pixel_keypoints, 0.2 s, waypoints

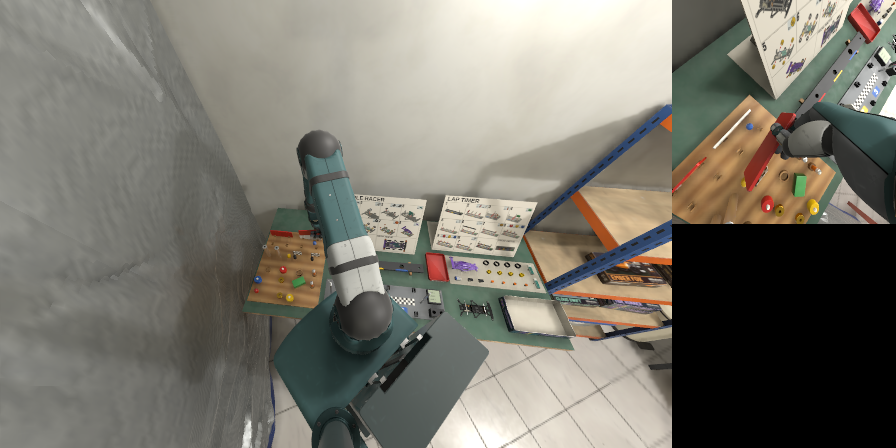R -113 44 1043, -60 42 68, 79 43 43, 0, tips 41 67 109, 20 47 120, 4 48 120. Base. Camera 1053, 0 -59 -81

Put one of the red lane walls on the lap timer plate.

R500500499482518492486520494t495501500i500499500m501500500 B500500500
